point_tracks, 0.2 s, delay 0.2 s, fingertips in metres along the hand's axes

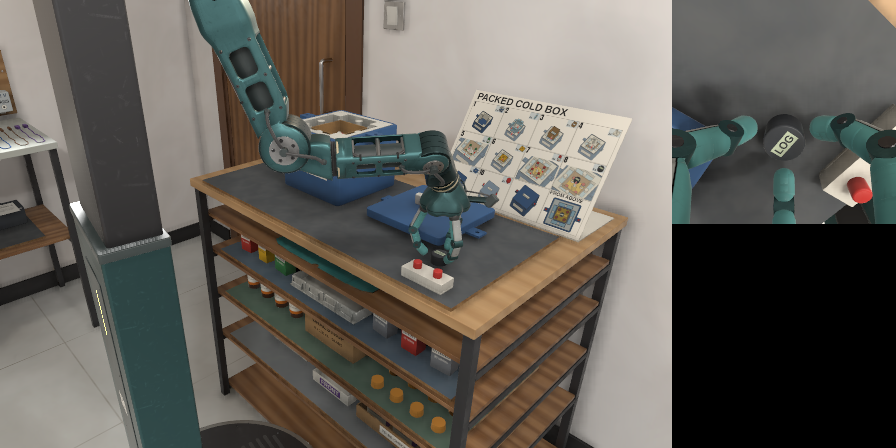R 220 54 1117, 0 90 44, -65 33 -68, 50, tips 0 -33 152, 28 16 153, -29 17 152. Base. Camera 1438, 0 -90 -44
0: (444.3, 196.2, 1.065)
1: (447.6, 242.6, 1.141)
2: (430.4, 254.7, 1.094)
3 thumb: (0.000, -0.033, 0.152)
4 index: (0.028, 0.016, 0.153)
5 middle: (-0.029, 0.017, 0.152)
base: (0.000, 0.000, 0.000)

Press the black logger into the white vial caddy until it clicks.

0: (443.8, 200.7, 1.069)
1: (447.3, 246.6, 1.145)
2: (430.2, 258.9, 1.098)
3 thumb: (0.000, -0.033, 0.153)
4 index: (0.029, 0.016, 0.153)
5 middle: (-0.029, 0.016, 0.152)
